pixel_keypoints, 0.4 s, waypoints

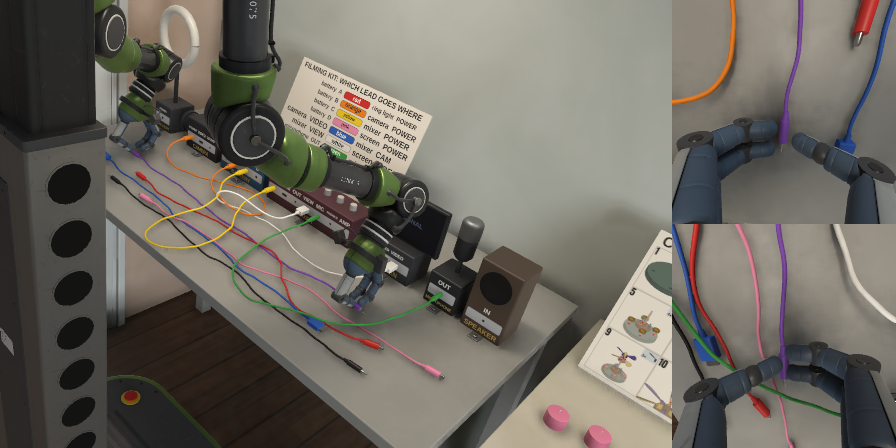R 33 155 1186, -18 85 50, 67 -26 69, 2, tips 0 -10 130, 12 10 131, -12 9 131. L -514 -188 1578, -18 85 50, -66 27 -70, 14, tips 0 16 129, 12 -15 130, -12 -15 131. Base. Camera 742, 18 -85 -50

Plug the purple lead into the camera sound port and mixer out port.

R529542500513620502519616498t500508495i500492495m500493496 L302333502296399504306395500t500500500i500499500m500500500 B500500500
